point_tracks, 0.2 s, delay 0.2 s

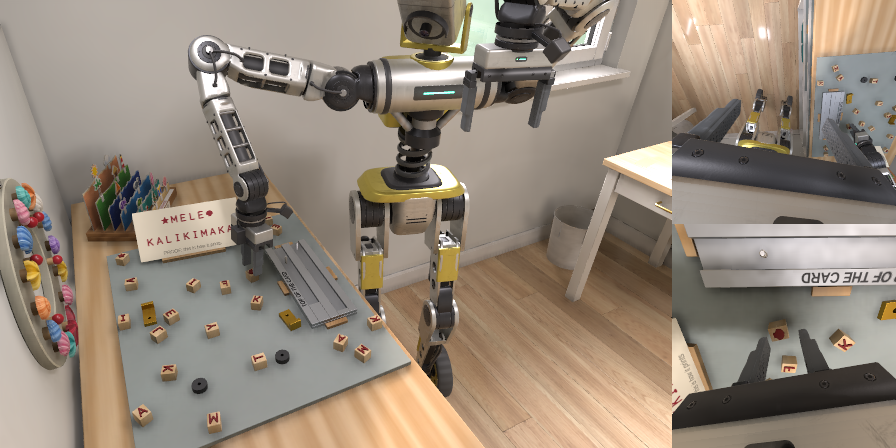R -200 98 1149, -7 87 49, 62 42 -66, 40. L 274 -171 803, 0 84 54, -99 8 -13, 110. Base. Camera 766, 0 -84 -54
0: (250.5, 220.1, 1.090)
1: (244.8, 258.1, 1.168)
2: (257.5, 270.2, 1.129)
10: (514.7, 45.1, 0.738)
11: (462.6, 122.2, 0.794)
12: (536.2, 118.1, 0.811)
base: (0.000, 0.000, 0.000)

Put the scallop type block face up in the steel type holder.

0: (249.2, 220.8, 1.097)
1: (243.5, 258.5, 1.175)
2: (256.2, 270.5, 1.136)
10: (514.7, 45.1, 0.738)
11: (462.6, 122.2, 0.794)
12: (536.3, 118.1, 0.811)
